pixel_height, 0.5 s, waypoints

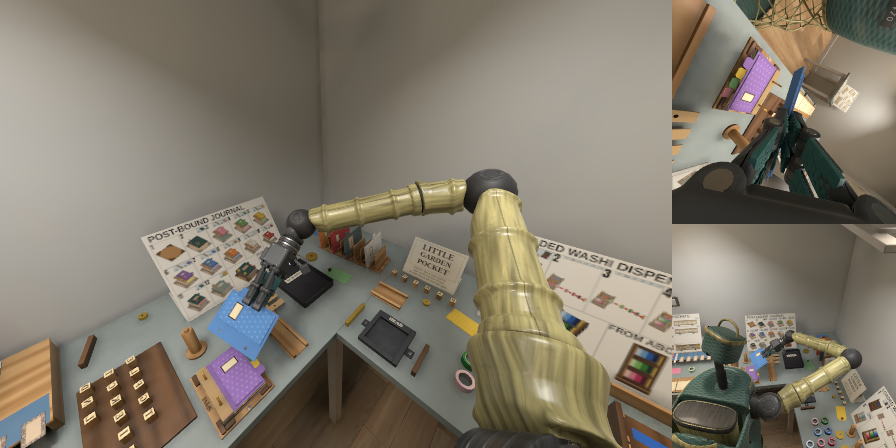R -200 443 387, -44 54 -72, -12 -83 -55, 4. Base. Head -29 30. Camera 635, 0 50 87, 100 0 0

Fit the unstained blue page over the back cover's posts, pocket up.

R241334132466528503496 B500500500 E503500
